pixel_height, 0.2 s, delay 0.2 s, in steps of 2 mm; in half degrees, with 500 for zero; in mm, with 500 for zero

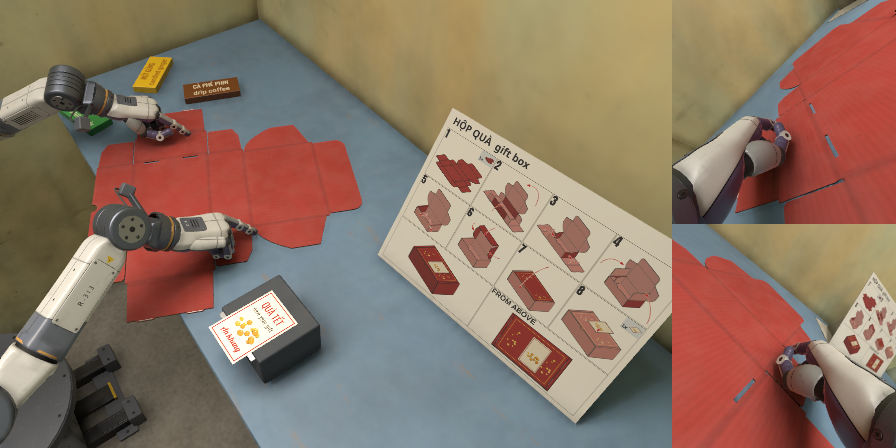R -221 812 631, 19 98 10, 87 -22 45, 0, tips 38 83 86, 22 116 120, 5 40 64, -10 37 59, -21 38 54. L -408 809 946, 21 98 7, -93 22 -30, 0, tips 38 -83 86, 22 -113 121, 6 -40 64, -10 -38 59, -21 -38 55. Camera 1604, 0 76 65, 100 1 0

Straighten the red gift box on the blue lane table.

R221242396500495501500t500500500i501498501m500499501r500500500l500500500 L131147396500500501500t500501500i500504502m500500500r500500500l501500500
